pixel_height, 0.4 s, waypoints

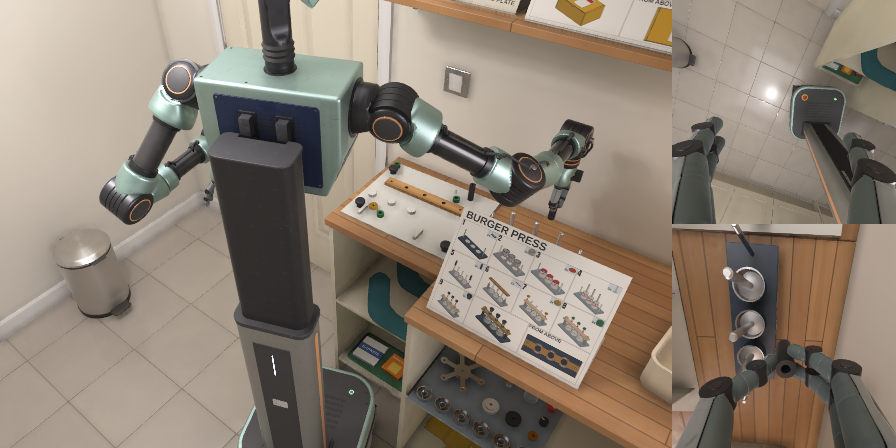R 596 1037 1235, 1 100 2, 54 -2 84, 9, tips 0 -14 145, 12 12 146, -12 12 146. L -352 1076 1320, 0 100 0, 95 0 -30, 126, tips 0 75 145, 12 -74 147, -12 -74 147. Base. Camera 1203, -2 66 75, 100 3 0

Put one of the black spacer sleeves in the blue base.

R553203169500500500491t500507497i500494498m500494498 L229202127500500500500 B492464426
